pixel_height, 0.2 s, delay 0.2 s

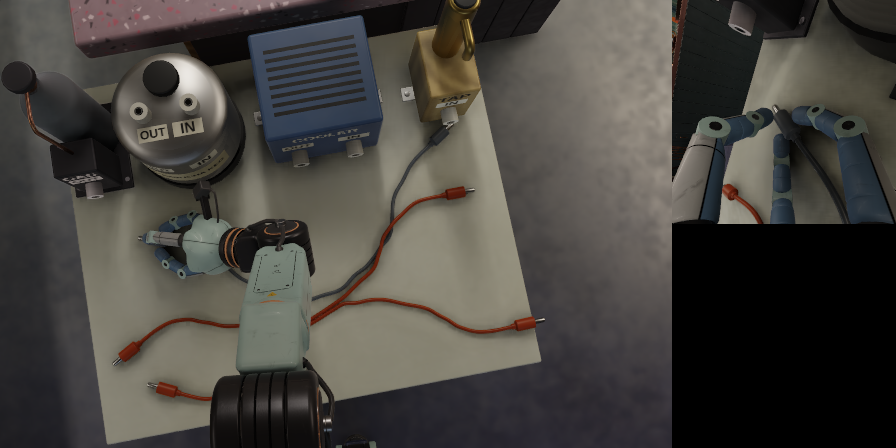R -286 1079 107, -84 53 12, 52 85 -7, 24, tips 0 -21 147, 19 7 146, -18 7 146. Base. Camera 1096, 0 99 12, 100 0 0

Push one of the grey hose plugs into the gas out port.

R161240011499500500490t500508500i496501501m505501501 B500500500
